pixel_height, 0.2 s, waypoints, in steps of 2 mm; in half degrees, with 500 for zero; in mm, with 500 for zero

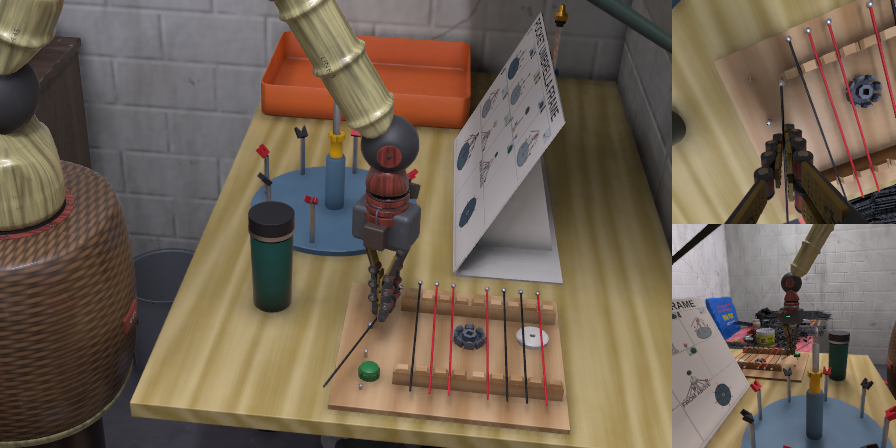R 94 904 1239, 1 100 0, 90 -1 -45, 2. Camera 1831, 1 52 85, 100 -2 0

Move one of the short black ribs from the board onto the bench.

R348309460501518501498
